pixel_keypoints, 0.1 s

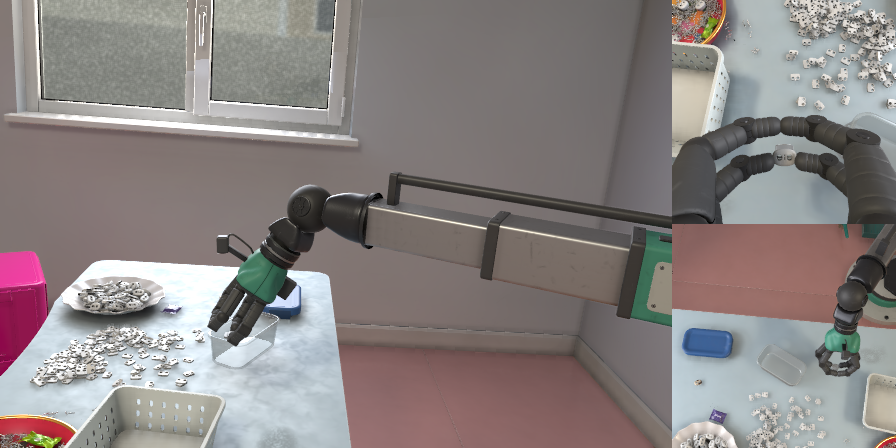R -183 171 1008, -59 79 18, -6 -26 96, 0, tips 18 -9 130, 18 4 130, -18 17 130, -18 -17 130. Camera 553, 8 -96 -26

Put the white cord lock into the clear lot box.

R429570507386660508387652508t500502500i500497499m500496499r500504499
